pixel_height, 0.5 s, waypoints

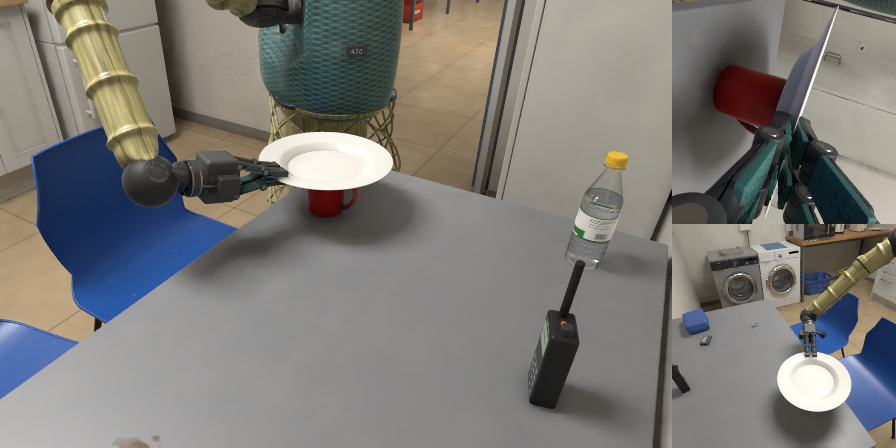R -110 447 871, 80 21 56, 17 -98 12, 3. Camera 568, 1 54 84, 100 -2 0

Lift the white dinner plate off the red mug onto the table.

R272151164505500492498
